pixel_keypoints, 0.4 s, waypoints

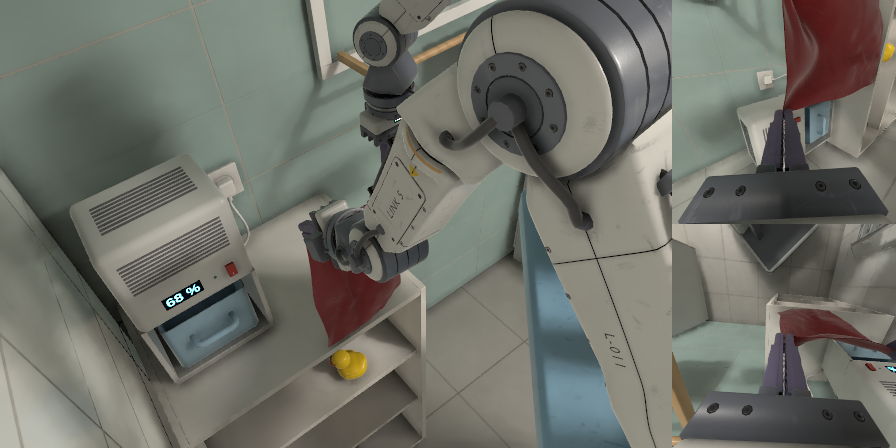R 92 -67 813, 12 70 70, -82 47 -32, 2. L -41 9 753, -39 -4 92, 42 88 22, 2. Camera 1737, -12 -70 -71

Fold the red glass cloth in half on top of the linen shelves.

R553340500563430501550441499 L504515500476519501467496499
